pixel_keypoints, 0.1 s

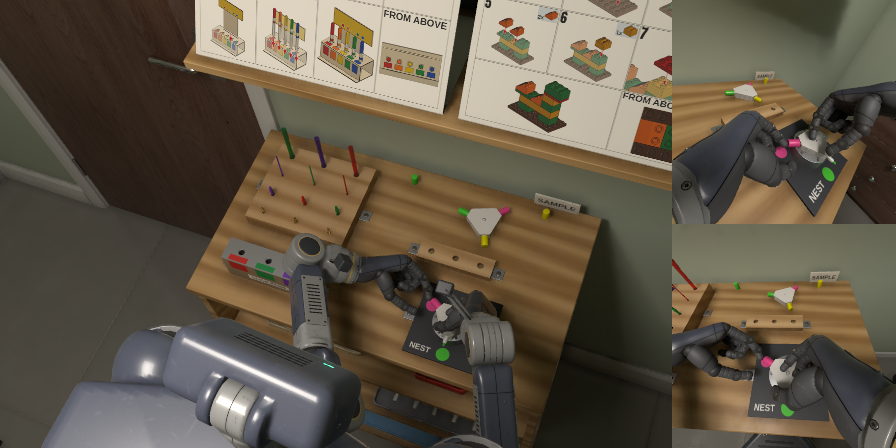R 200 172 1474, -47 31 83, 62 -55 56, 14, tips 16 26 124, 15 67 125, 6 44 74, -10 40 66, -22 39 60. L 157 146 1522, 62 77 14, -73 64 -24, 13, tips 15 -28 124, 15 -67 125, 6 -43 74, -10 -40 66, -21 -39 59. Base. Camera 1445, -14 -49 -86

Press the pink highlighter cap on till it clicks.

R648619507602654503615632508t500499499i495523500m500500499r500500500l500501500 L547541502579622501589609499t500501500i501505500m500500500r500500500l500500500 B500500499
